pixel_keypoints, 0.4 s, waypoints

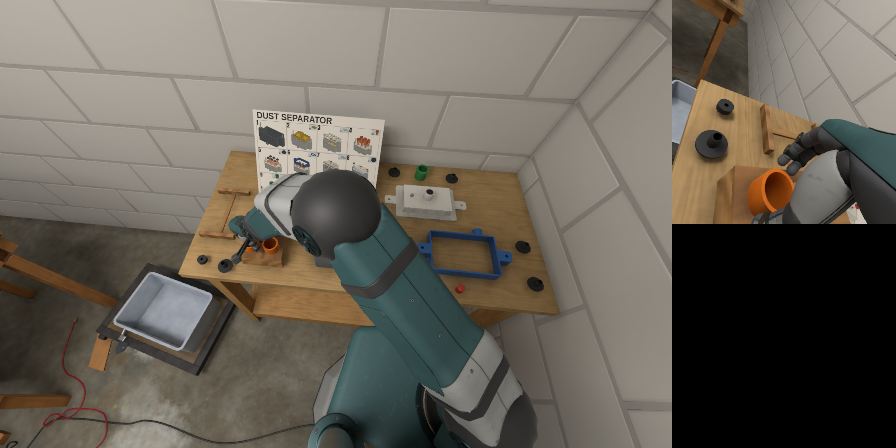R -262 53 832, 0 52 85, -74 -58 36, 57, tips 15 11 125, 21 84 126, 4 82 126. Base. Head 21 58. Camera 826, 0 -53 -85

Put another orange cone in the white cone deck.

R401495506419536508406516503t500507500i500494500m500495500 B500500500
